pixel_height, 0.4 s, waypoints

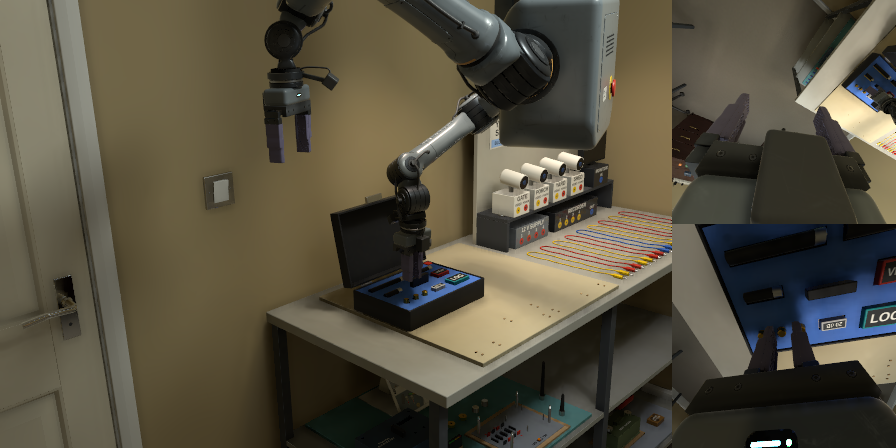R 171 675 1721, -3 100 3, 75 0 67, 24. L -99 258 1334, 0 100 0, 44 0 90, 94. Base. Camera 803, -1 29 96, 100 4 0

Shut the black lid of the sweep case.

R392225234512500510553 L290150545 B500500500
